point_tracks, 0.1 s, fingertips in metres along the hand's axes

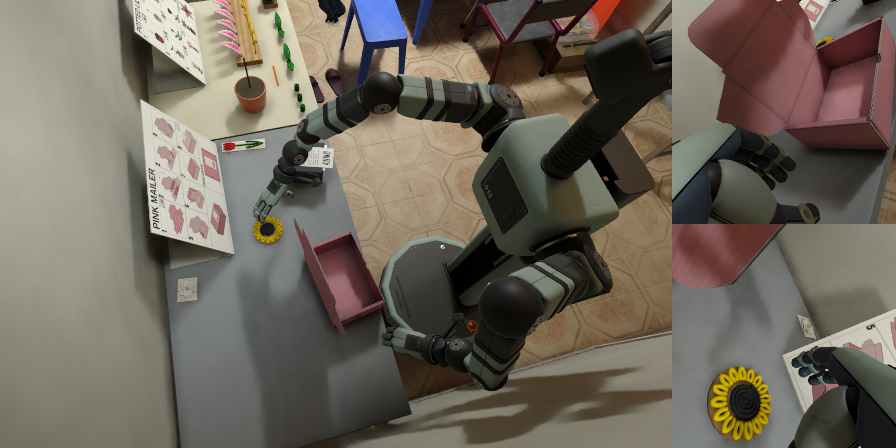R -177 -47 1178, -6 42 91, -70 63 -34, 81, tips 13 -21 97, 18 100 97, 3 101 99, -11 101 96. L 159 286 996, -10 29 95, 96 29 1, 32, tips 13 -17 105, 17 -62 105, 3 -61 106, -10 -62 102. Base. Camera 1161, 4 -41 -91
0: (272.3, 187.1, 1.069)
1: (288.2, 197.0, 1.195)
2: (263.1, 217.9, 1.161)
3 thumb: (0.013, -0.021, 0.097)
4 index: (0.018, 0.100, 0.097)
5 middle: (0.003, 0.101, 0.099)
6 ring: (-0.011, 0.101, 0.096)
10: (411.1, 335.6, 0.881)
11: (407.6, 339.3, 0.996)
12: (387.9, 333.4, 0.995)
13 thumb: (0.013, -0.017, 0.105)
14 index: (0.017, -0.062, 0.105)
15 middle: (0.003, -0.061, 0.106)
16 ring: (-0.010, -0.062, 0.102)
base: (0.000, 0.000, 0.000)

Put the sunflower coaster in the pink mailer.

0: (264.0, 197.9, 1.072)
1: (281.2, 207.7, 1.196)
2: (254.0, 226.8, 1.164)
3 thumb: (0.013, -0.022, 0.098)
4 index: (0.017, 0.100, 0.097)
10: (411.4, 335.5, 0.881)
11: (407.8, 339.2, 0.996)
12: (388.1, 333.3, 0.995)
15 middle: (0.003, -0.062, 0.105)
